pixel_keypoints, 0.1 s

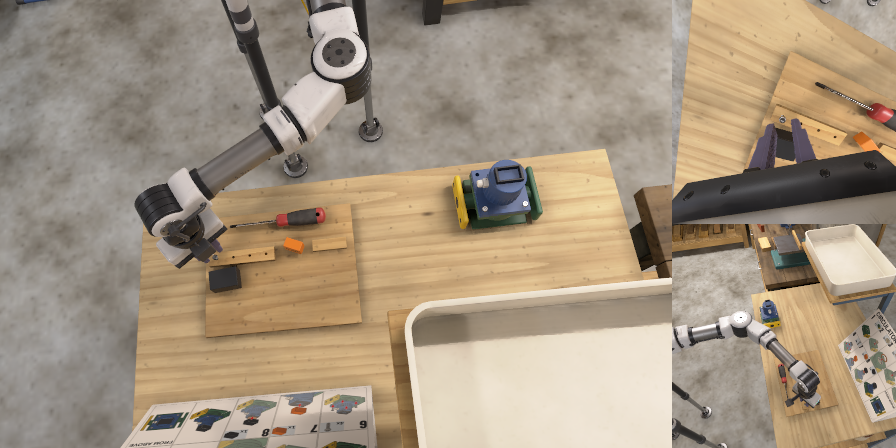R -246 54 989, 10 33 94, 75 -64 15, 22. Base. Camera 995, -9 -33 -94

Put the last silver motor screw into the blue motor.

R351512504366551504382530504 B500500500
